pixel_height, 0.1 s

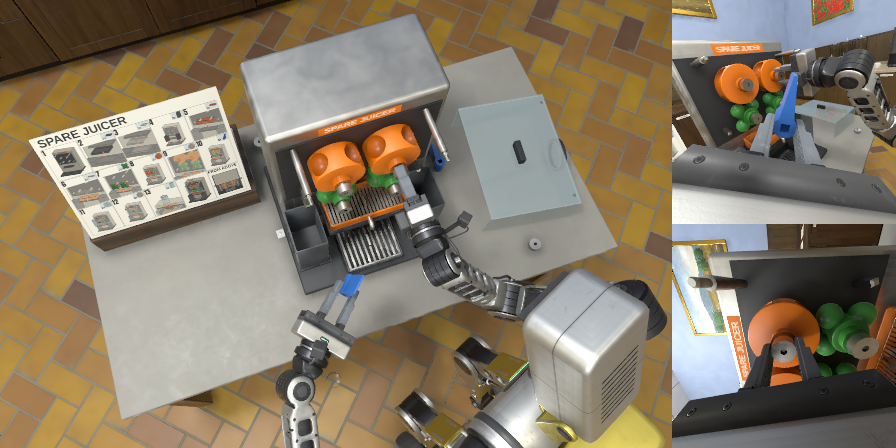R 132 1044 468, -33 0 94, 18 98 7, 31. L 16 1080 233, 46 0 89, 82 38 -43, 26. Base. Camera 1430, 0 95 33, 100 0 0

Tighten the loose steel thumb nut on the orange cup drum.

R400174385500500500511 L345290350500500500475 B500500500
